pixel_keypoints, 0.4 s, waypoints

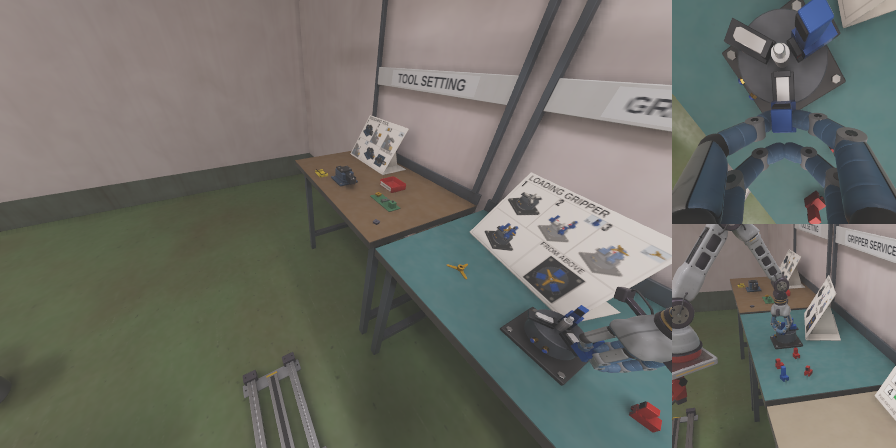R 548 277 468, -2 70 71, 100 8 -5, 9, tips 18 -13 145, 18 13 145, -18 5 142, -18 -5 142. Base. Camera 609, 0 -80 -60

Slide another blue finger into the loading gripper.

R814661517751690514761691515t500524487i500467481m500475485r500525485 B500500500
